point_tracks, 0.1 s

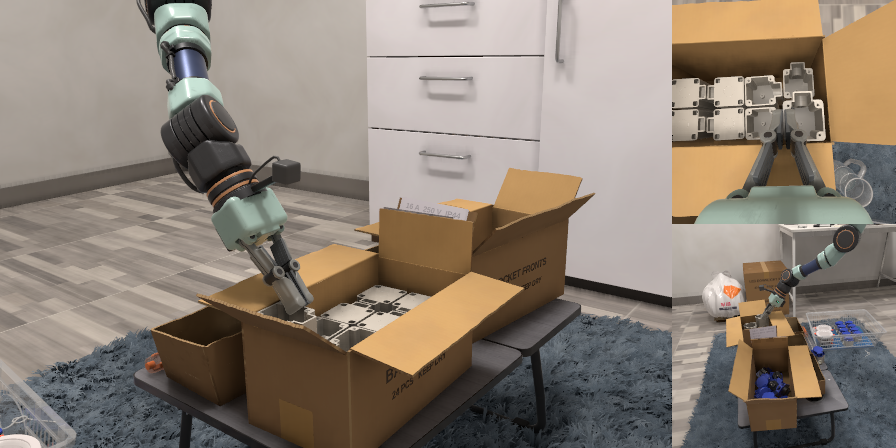R -47 86 781, 51 85 -15, -61 23 -76, 1. Base. Camera 696, -3 -96 -27
0: (244.5, 210.0, 0.799)
1: (300.8, 293.7, 0.789)
2: (288.8, 299.5, 0.773)
base: (0.000, 0.000, 0.000)

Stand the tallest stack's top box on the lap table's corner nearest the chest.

0: (244.5, 209.2, 0.798)
1: (300.4, 293.1, 0.788)
2: (289.1, 298.6, 0.773)
